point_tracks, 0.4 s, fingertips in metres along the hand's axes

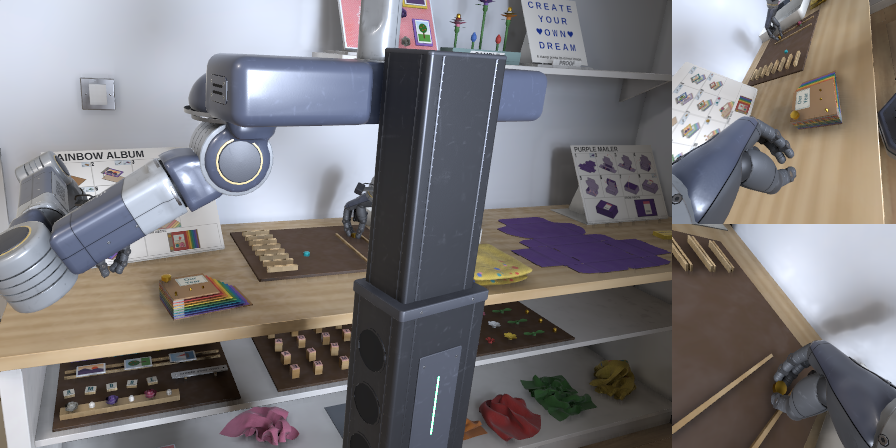R 56 27 1688, -7 95 30, -69 -26 67, 14, tips 15 31 125, 24 60 125, 6 61 126, -10 40 66, -21 39 59. L -451 89 1107, -7 95 31, -48 24 -85, 10, tips 15 -34 125, 23 -59 125, 6 -59 125, -10 -40 66, -22 -40 59. Base. Camera 556, 6 -95 -30
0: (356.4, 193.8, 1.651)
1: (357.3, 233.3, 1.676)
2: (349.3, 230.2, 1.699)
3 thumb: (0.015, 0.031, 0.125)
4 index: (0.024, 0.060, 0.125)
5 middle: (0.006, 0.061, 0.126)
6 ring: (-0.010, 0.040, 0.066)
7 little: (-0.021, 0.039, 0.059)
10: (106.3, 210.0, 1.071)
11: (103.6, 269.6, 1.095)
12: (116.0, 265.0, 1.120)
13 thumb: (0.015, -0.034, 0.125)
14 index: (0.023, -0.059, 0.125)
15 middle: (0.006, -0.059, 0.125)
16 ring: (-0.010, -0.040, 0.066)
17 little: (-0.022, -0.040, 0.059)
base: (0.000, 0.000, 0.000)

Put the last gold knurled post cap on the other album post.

0: (356.4, 192.6, 1.649)
1: (355.6, 231.5, 1.679)
2: (350.9, 229.7, 1.693)
3 thumb: (0.016, 0.044, 0.121)
4 index: (0.023, 0.054, 0.123)
5 middle: (0.006, 0.056, 0.123)
6 ring: (-0.010, 0.040, 0.061)
7 little: (-0.020, 0.039, 0.055)
10: (106.4, 209.9, 1.071)
11: (103.7, 269.6, 1.095)
12: (116.1, 264.9, 1.120)
13 thumb: (0.015, -0.034, 0.124)
16 ring: (-0.010, -0.040, 0.065)
